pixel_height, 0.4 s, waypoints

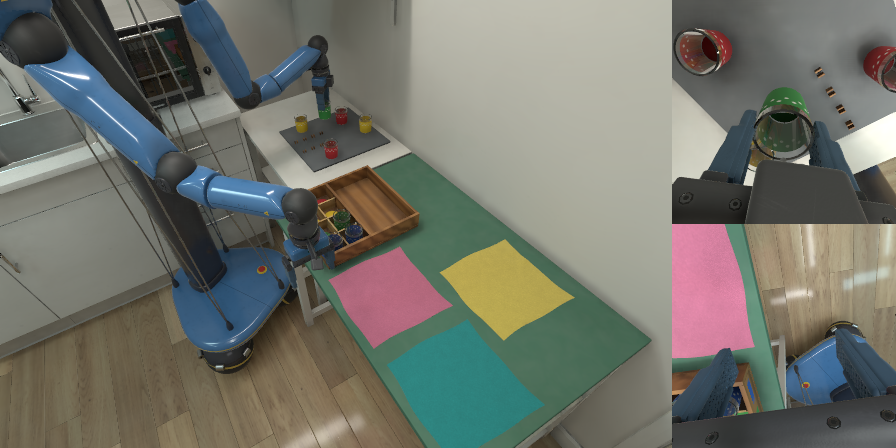R -112 759 580, 0 100 0, -86 0 -51, 94. L -101 760 1429, 0 100 0, -27 1 -96, 53. Base. Camera 920, -5 71 70, 100 7 0

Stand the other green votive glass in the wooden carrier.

R311271162 L322124159499500500495 B500500500
